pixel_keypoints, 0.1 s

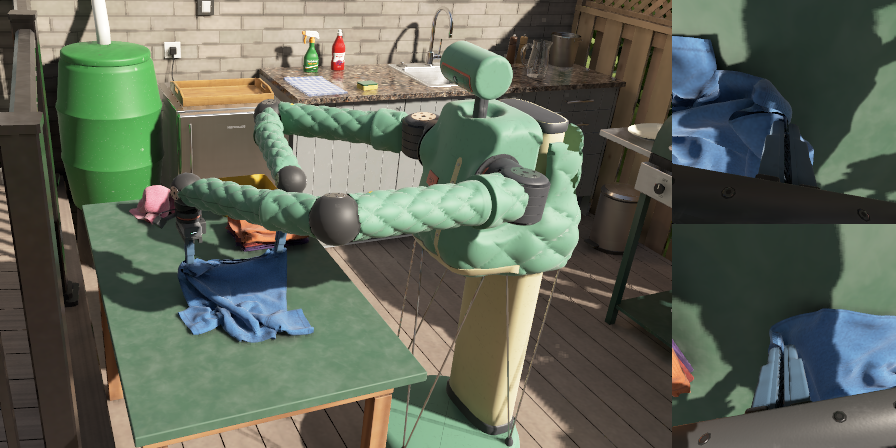R -167 68 2033, -19 91 37, 41 42 -81, 3. L -405 95 1927, -6 90 44, -41 -42 81, 3. Base. Camera 1856, 7 -90 -44

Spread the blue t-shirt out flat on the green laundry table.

R449472497441525499445532495 L353487497353543495354547498 B500500500
